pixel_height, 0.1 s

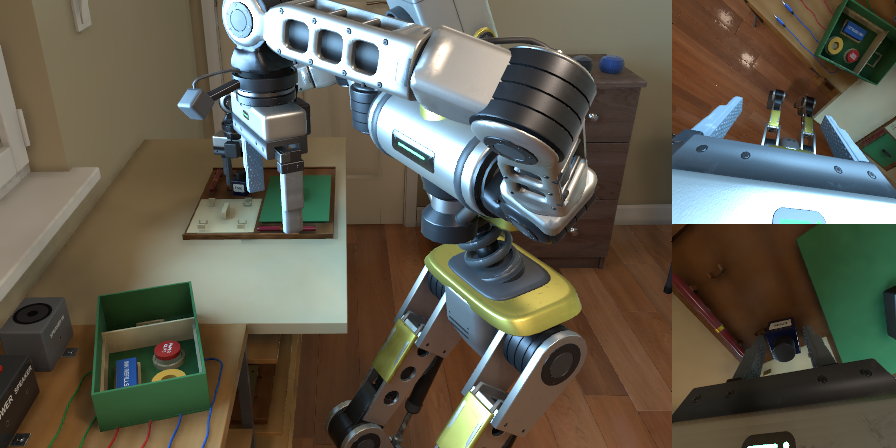R -242 657 1498, 0 100 0, 96 0 -28, 52. L -78 330 696, 0 100 0, -43 0 90, 110. Base. Camera 698, -1 46 89, 100 2 0

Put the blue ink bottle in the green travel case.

R241180041501500500461 L272199368 B500500500
